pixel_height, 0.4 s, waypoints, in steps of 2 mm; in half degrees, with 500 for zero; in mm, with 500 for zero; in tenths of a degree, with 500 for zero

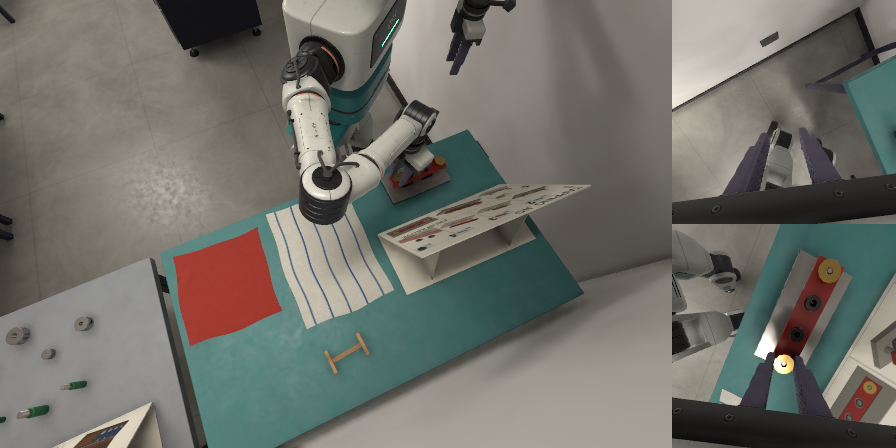R 162 829 457, 0 100 0, 65 0 -76, 29. L 351 779 831, -1 100 0, 7 0 -100, 46. Base. Camera 1758, -2 94 35, 100 2 0

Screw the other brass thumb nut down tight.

R397176465500577500471 L452063490
